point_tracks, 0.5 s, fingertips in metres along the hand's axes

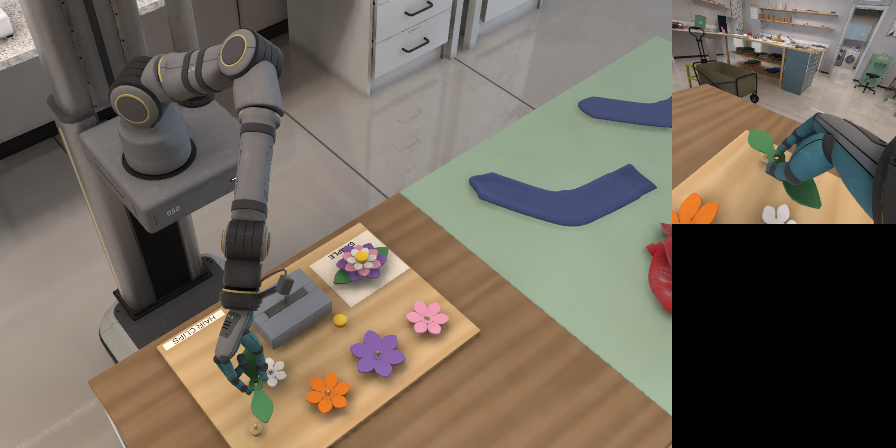R -126 243 1124, 43 84 33, -71 54 -46, 8, tips 13 24 105, 13 54 106, 5 37 57. Base. Camera 1083, -1 -67 -74
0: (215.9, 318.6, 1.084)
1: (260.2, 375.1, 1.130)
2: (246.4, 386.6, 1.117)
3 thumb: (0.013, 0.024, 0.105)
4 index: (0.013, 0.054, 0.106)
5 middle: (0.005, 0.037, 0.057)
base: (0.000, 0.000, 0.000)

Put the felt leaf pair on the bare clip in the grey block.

0: (261.9, 253.1, 1.151)
1: (276.4, 324.4, 1.175)
2: (264.1, 326.0, 1.174)
3 thumb: (0.014, 0.030, 0.103)
4 index: (0.014, 0.048, 0.104)
5 middle: (0.005, 0.036, 0.057)
